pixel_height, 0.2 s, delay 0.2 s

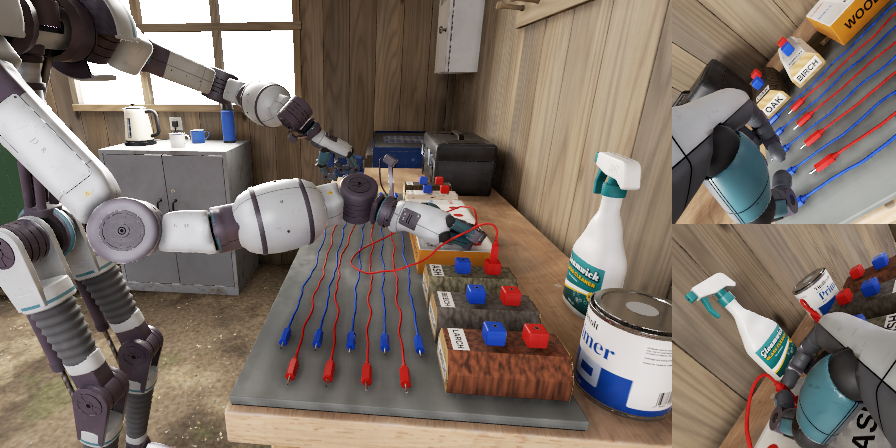R 281 287 750, 92 34 20, 21 -1 -98, 0, tips 26 46 135, 27 71 137, 8 56 79. L 14 299 1276, 11 96 24, -99 9 9, 3, tips 24 -41 133, 27 -76 136, 8 -54 93. Base. Camera 377, 0 33 94, 100 0 0

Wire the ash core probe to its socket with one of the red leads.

R474241074500500501500t502525484i506475483m500500500 L340179078500500500499t500500500i500499500m500500500 B500500500
